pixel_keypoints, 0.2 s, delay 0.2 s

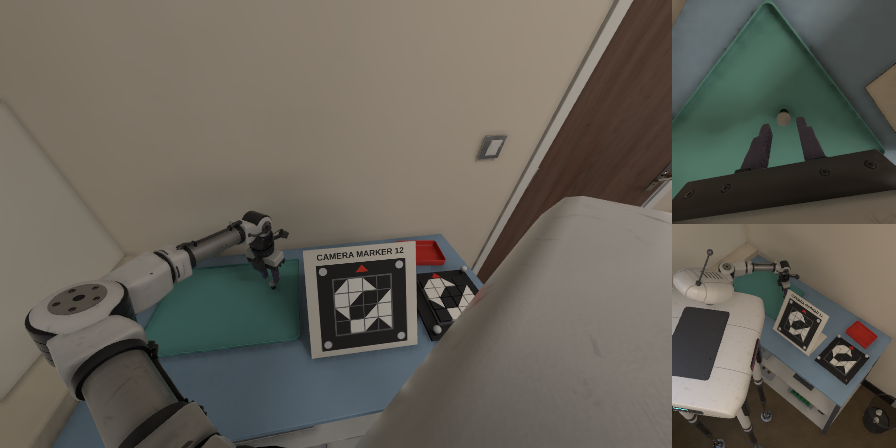R -221 179 759, 0 80 60, 92 24 -31, 35. Base. Head -40 37. Camera 663, 0 -80 -60

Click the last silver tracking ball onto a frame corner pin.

R429544514429577512442585513
